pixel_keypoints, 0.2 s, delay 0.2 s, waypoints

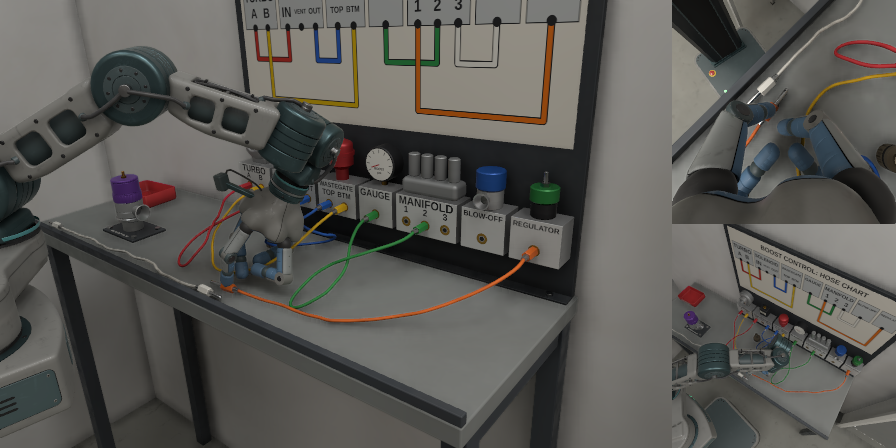R -155 83 945, -46 82 34, 60 0 80, 30, tips 0 -29 162, 1 0 151, 0 20 124, -21 0 124. Base. Camera 431, -5 -93 -36

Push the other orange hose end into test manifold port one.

R437485502397575505417572501t500504500i500500500m500501501r500500500 B500500501
